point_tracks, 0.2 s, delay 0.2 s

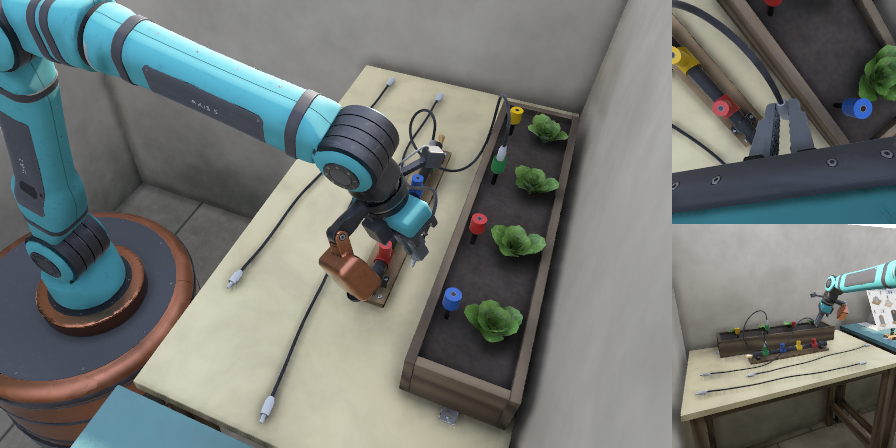R 120 37 809, 42 57 70, 62 38 -68, 12. Camera 762, 0 -68 -74
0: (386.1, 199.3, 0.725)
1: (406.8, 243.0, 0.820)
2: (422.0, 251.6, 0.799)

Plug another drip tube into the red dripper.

0: (420.7, 186.0, 0.724)
1: (462.0, 204.6, 0.813)
2: (470.5, 212.0, 0.800)
